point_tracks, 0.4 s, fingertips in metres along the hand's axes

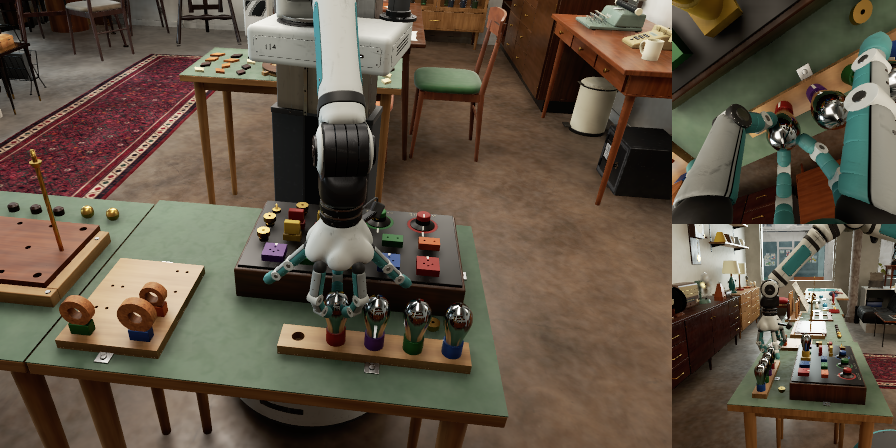R 2 118 817, -3 85 53, -1 53 -85, 36, tips 0 -27 146, 109 -35 133, 15 21 146, -15 21 147, -109 -35 133. Base. Camera 633, 3 -85 -53
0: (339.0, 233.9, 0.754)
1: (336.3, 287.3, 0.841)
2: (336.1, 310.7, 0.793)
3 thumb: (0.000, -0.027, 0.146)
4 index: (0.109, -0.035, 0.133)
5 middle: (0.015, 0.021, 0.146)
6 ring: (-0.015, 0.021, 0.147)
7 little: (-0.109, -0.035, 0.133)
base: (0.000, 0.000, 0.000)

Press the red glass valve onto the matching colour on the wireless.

0: (342.8, 200.9, 0.728)
1: (339.7, 262.5, 0.808)
2: (339.7, 278.6, 0.774)
3 thumb: (0.000, 0.003, 0.127)
4 index: (0.100, -0.032, 0.140)
5 middle: (-0.001, -0.002, 0.131)
6 ring: (0.000, 0.000, 0.131)
7 little: (-0.101, -0.033, 0.139)
